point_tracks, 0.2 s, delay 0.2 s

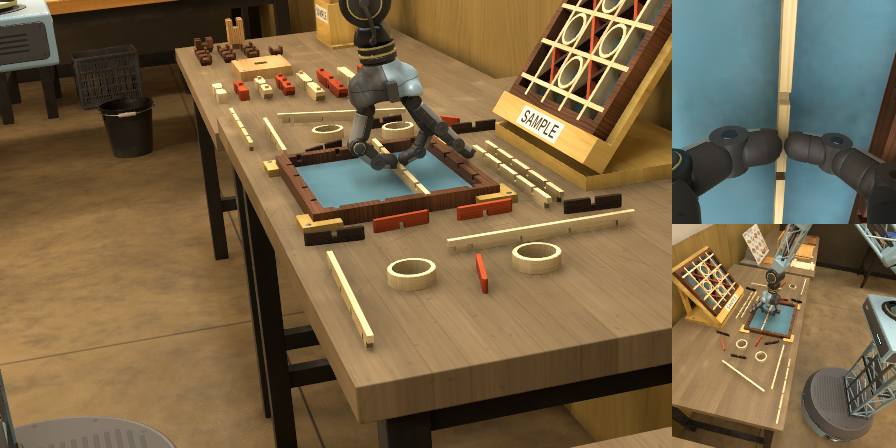R 104 -99 1677, 20 91 36, 95 -27 13, 1, tips 0 -14 158, 30 110 169, 0 10 160, -30 110 169. Camera 508, -9 -94 -34
0: (384.5, 93.3, 1.634)
1: (392.2, 164.6, 1.676)
2: (404.2, 161.3, 1.679)
3: (0.000, -0.014, 0.158)
4: (0.030, 0.110, 0.169)
5: (0.000, 0.010, 0.160)
6: (-0.030, 0.110, 0.169)

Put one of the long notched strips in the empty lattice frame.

0: (384.5, 94.4, 1.637)
1: (392.6, 165.8, 1.677)
2: (404.1, 162.6, 1.679)
3: (0.000, -0.011, 0.157)
4: (0.030, 0.116, 0.164)
5: (0.000, 0.007, 0.158)
6: (-0.030, 0.116, 0.164)
